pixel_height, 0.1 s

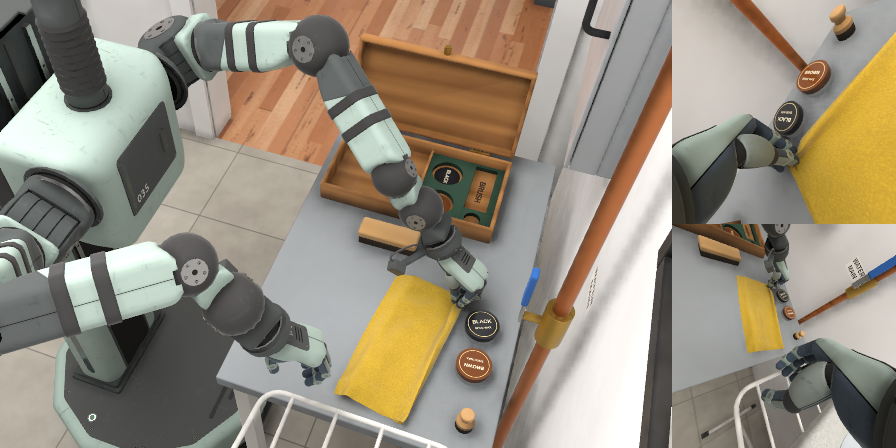R -54 874 450, -20 98 -3, 97 21 15, 30, tips 13 18 105, 17 61 106, 3 61 105, -11 61 102. L 215 1029 653, -1 100 2, -88 -2 47, 0, tips 12 -34 106, 17 -44 106, 3 -41 106, -10 -39 102. Base. Camera 1049, 1 78 62, 100 -1 0

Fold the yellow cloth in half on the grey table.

R290365174500500500501t500500500i500501499m500500500r500500500 L458299020500500500504t501507499i501492500m500486501r499486500
